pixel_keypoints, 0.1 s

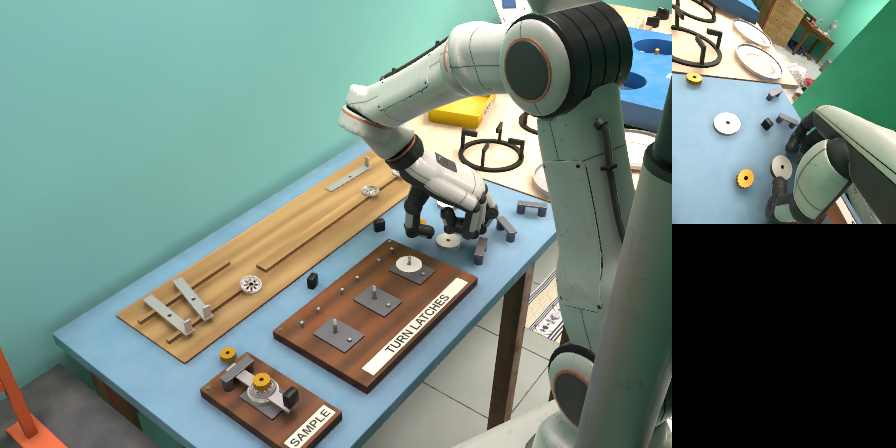R 198 25 1216, 4 82 57, 100 -3 -4, 28, tips 23 32 155, 23 101 156, 9 62 105, -14 57 93, -31 56 84. Base. Camera 736, -4 -82 -57

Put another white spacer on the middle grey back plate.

R614436503596523502625522502t500500500i500500500m500500499r500500500l501500500 B500500500
